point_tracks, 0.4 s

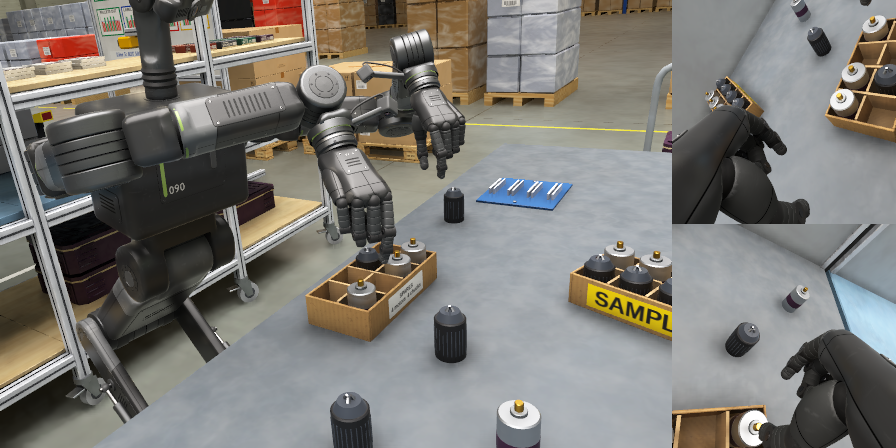R 50 30 792, 9 93 36, 42 29 -86, 32, tips 15 14 124, 15 79 125, 6 44 74, -10 40 66, -21 39 59. L 175 -103 1035, 9 93 36, -30 -32 90, 33, tips 15 -14 124, 15 -79 125, 7 -43 74, -10 -40 66, -21 -39 60. Base. Camera 456, -9 -93 -36
0: (365.0, 161.0, 0.749)
1: (362.3, 238.8, 0.814)
2: (380.2, 251.0, 0.770)
3: (0.015, 0.014, 0.124)
4: (0.015, 0.079, 0.125)
5: (0.006, 0.044, 0.074)
6: (-0.010, 0.040, 0.066)
7: (-0.021, 0.039, 0.059)
10: (429.7, 99.2, 0.992)
11: (425.1, 162.7, 1.058)
12: (438.3, 169.3, 1.011)
13: (0.015, -0.014, 0.124)
14: (0.015, -0.079, 0.125)
15: (0.007, -0.043, 0.074)
16: (-0.010, -0.040, 0.066)
17: (-0.021, -0.039, 0.060)
base: (0.000, 0.000, 0.000)

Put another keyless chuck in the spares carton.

0: (365.0, 161.6, 0.748)
1: (362.2, 239.3, 0.814)
2: (380.3, 251.7, 0.769)
10: (429.8, 99.4, 0.991)
11: (425.2, 162.9, 1.058)
12: (438.5, 169.6, 1.010)
16: (-0.010, -0.040, 0.065)
base: (0.043, -0.099, 0.193)
